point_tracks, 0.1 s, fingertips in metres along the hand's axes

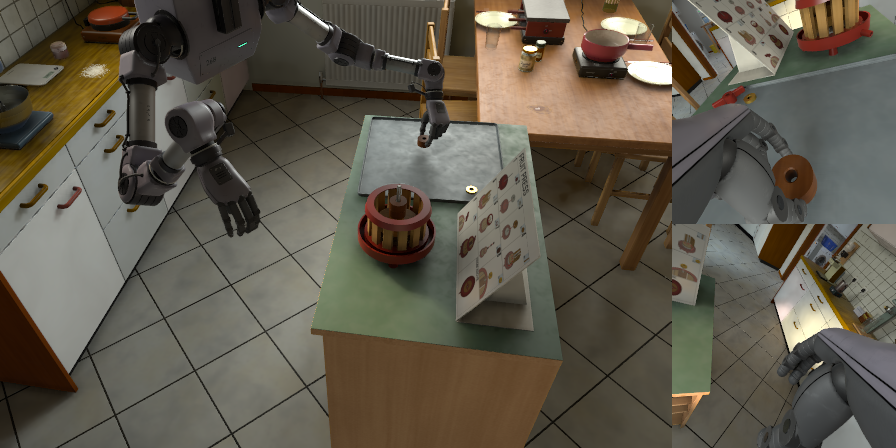R -204 -15 1153, 3 74 68, 69 48 -55, 60, tips 15 9 125, 24 84 126, 5 84 125, -14 84 121, -36 84 110. L 320 -300 1912, -21 77 60, -34 -64 69, 27, tips 14 -14 124, 23 -70 125, 5 -43 72, -11 -40 64, -27 -38 58. Base. Camera 1929, -3 -74 -67
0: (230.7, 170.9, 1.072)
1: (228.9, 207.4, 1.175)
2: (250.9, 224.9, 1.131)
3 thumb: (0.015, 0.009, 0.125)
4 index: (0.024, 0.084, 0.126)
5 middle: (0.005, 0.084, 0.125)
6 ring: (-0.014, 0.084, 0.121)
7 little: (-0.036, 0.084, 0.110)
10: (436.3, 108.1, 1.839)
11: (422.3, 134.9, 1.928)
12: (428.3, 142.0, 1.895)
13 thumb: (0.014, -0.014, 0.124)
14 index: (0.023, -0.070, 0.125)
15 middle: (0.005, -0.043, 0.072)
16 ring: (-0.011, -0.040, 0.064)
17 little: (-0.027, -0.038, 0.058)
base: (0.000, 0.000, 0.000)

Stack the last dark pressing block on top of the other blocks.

0: (230.7, 170.9, 1.072)
1: (228.9, 207.4, 1.175)
2: (250.9, 224.8, 1.131)
5 middle: (0.005, 0.083, 0.125)
10: (437.0, 104.2, 1.830)
11: (423.5, 132.4, 1.913)
12: (427.7, 137.3, 1.890)
13 thumb: (0.016, -0.030, 0.122)
14 index: (0.022, -0.056, 0.122)
15 middle: (0.005, -0.043, 0.069)
16 ring: (-0.011, -0.040, 0.061)
17 little: (-0.027, -0.038, 0.056)
